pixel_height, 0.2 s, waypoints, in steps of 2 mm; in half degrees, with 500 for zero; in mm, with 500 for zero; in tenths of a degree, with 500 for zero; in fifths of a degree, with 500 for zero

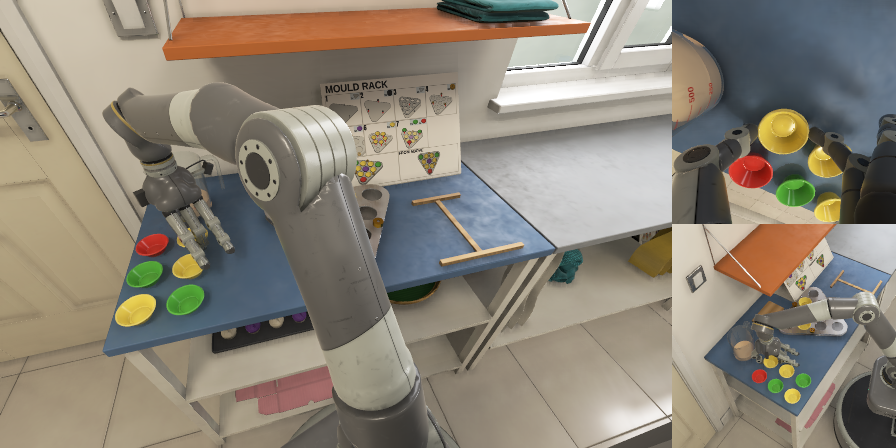R -344 503 520, 2 100 -2, 73 -2 -68, 67, tips 0 -47 176, 30 121 160, 0 43 178, -30 122 159. Base. Head -31 42. Camera 1299, 0 67 74, 100 0 0

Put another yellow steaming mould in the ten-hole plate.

R191227408500496500485t500503499i500494505m500495499r500493506 B500500500 E501500
